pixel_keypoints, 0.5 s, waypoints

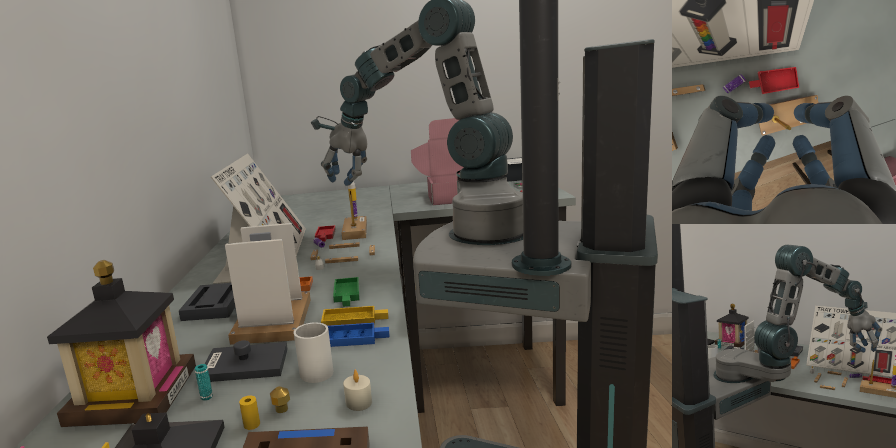R 17 -141 1472, -15 80 58, 84 -21 51, 41, tips 0 -30 158, 30 0 157, 0 30 158, -30 0 157. Base. Camera 431, -11 -96 -25

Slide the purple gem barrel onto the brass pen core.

R504395489493456491501436504t500499500i501500500m500501500r499500500 B500500500
